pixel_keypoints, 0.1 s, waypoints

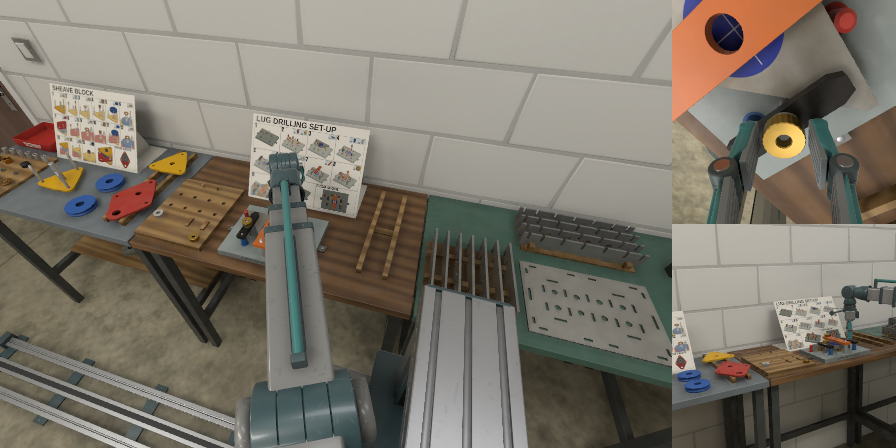R -130 16 949, -1 70 71, 78 -44 44, 37. Base. Camera 786, 0 -70 -72

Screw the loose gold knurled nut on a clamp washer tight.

R452462500455515496458498504 B500500500
